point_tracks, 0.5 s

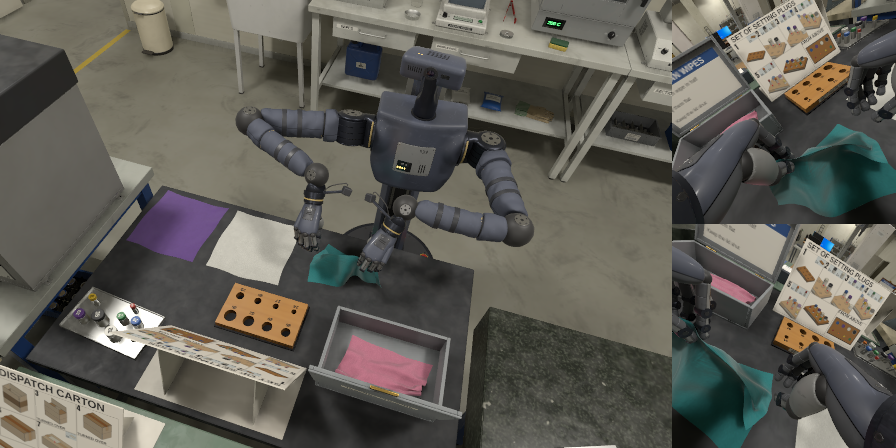R -61 65 1357, 10 70 71, -36 69 -63, 11, tips 12 34 124, 24 60 126, 4 59 125, -13 60 122, -28 60 109. L 82 118 1321, -27 55 79, 49 -63 60, 0, tips 15 -40 125, 22 -54 127, 5 -55 123, -12 -48 122, -28 -50 109. Base. Camera 2005, 6 -63 -77
0: (310.1, 216.4, 1.273)
1: (317.5, 240.0, 1.367)
2: (313.7, 247.1, 1.348)
3: (0.012, 0.034, 0.124)
4: (0.024, 0.060, 0.126)
5: (0.004, 0.059, 0.125)
6: (-0.013, 0.060, 0.122)
7: (-0.028, 0.060, 0.109)
10: (375.3, 241.3, 1.226)
11: (363.3, 259.2, 1.327)
12: (360.3, 263.7, 1.315)
13: (0.015, -0.040, 0.125)
14: (0.022, -0.054, 0.127)
15: (0.005, -0.055, 0.123)
16: (-0.012, -0.048, 0.122)
17: (-0.028, -0.050, 0.109)
base: (0.000, 0.000, 0.000)

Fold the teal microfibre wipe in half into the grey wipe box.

0: (311.2, 219.6, 1.284)
1: (320.1, 240.8, 1.384)
2: (314.0, 251.8, 1.354)
3: (0.014, 0.023, 0.124)
4: (0.022, 0.071, 0.125)
5: (0.004, 0.071, 0.125)
6: (-0.013, 0.072, 0.122)
7: (-0.028, 0.073, 0.109)
10: (377.0, 242.6, 1.225)
11: (363.3, 259.3, 1.327)
12: (360.4, 263.8, 1.315)
13: (0.022, -0.086, 0.096)
14: (0.018, -0.023, 0.111)
15: (0.005, -0.048, 0.120)
17: (-0.028, -0.051, 0.109)
